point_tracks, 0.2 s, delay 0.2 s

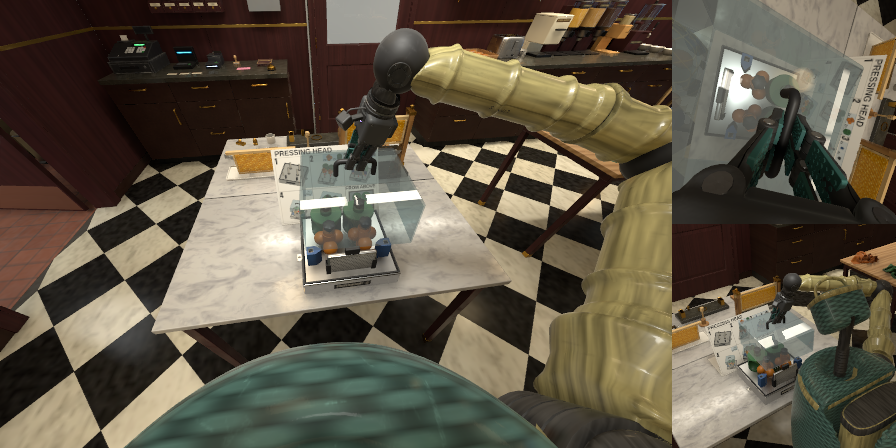R 49 -159 565, -24 45 86, -10 -89 44, 13. Base. Camera 693, 0 -68 -73
0: (373.0, 119.4, 0.462)
1: (355.4, 164.9, 0.558)
2: (353.7, 154.8, 0.572)
base: (0.000, 0.000, 0.000)

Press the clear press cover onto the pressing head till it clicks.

0: (365.4, 125.9, 0.469)
1: (348.6, 167.4, 0.568)
2: (347.3, 161.2, 0.576)
